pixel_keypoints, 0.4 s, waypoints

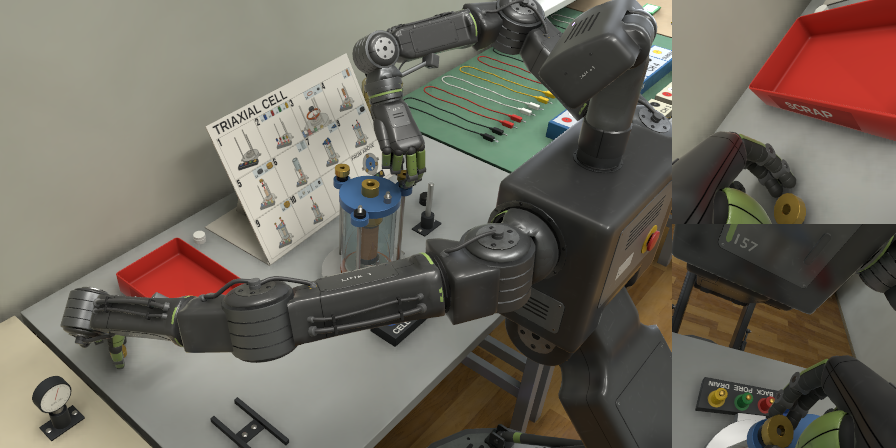R 123 -89 1314, 0 76 65, 39 60 -69, 19, tips 15 30 124, 24 64 125, 6 63 125, -10 40 60, -21 40 54. L -377 218 1258, 0 78 62, 31 59 -75, 38, tips 15 -20 124, 24 -73 125, 6 -73 125, -10 -40 66, -22 -39 59. Base. Camera 965, 1 -79 -62

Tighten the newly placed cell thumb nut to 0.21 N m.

R569342500569420496564431505t505536483i497482494m500485493r500501497l500501498 L269612499284704501281671498t500500500i500500500r500500499l500500500
